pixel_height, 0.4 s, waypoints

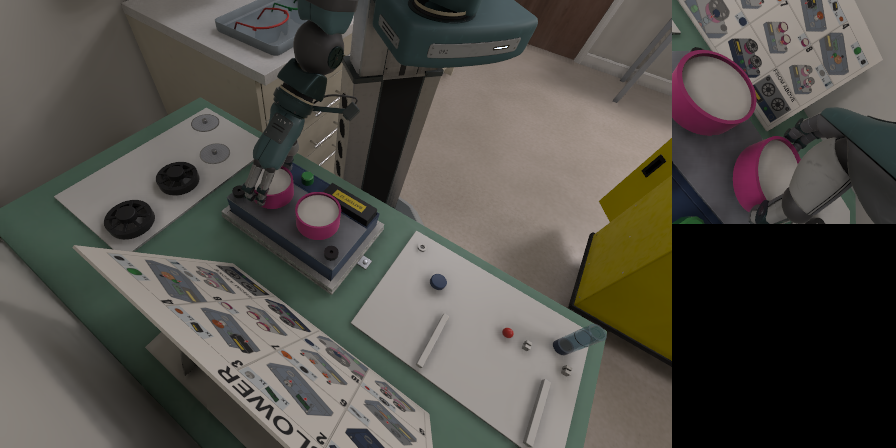R -90 448 409, -18 98 10, -48 0 -88, 74, tips 15 3 125, 24 92 126, 6 92 125. Base. Camera 563, 5 81 58, 100 -6 0

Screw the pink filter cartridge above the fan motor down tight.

R271180114498503498485t501516500i499494500m500492499 B500500500
